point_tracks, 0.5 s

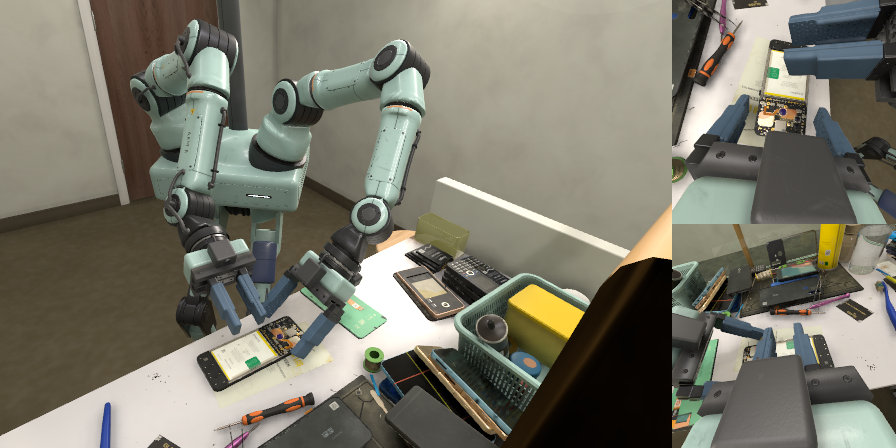R -129 136 564, 53 72 -44, -79 24 -56, 28. L -83 166 621, -64 77 -8, -61 -44 66, 94. Camera 477, 8 -87 -49
0: (212.8, 254.3, 0.617)
1: (260.6, 311.0, 0.577)
2: (230.0, 323.6, 0.550)
10: (331.0, 268.8, 0.631)
11: (265.3, 306.6, 0.659)
12: (302.6, 350.7, 0.584)

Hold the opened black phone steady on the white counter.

0: (212.8, 254.3, 0.617)
1: (260.5, 311.1, 0.577)
2: (230.0, 323.6, 0.550)
10: (332.0, 258.1, 0.621)
11: (265.3, 297.0, 0.649)
12: (303.2, 340.6, 0.573)
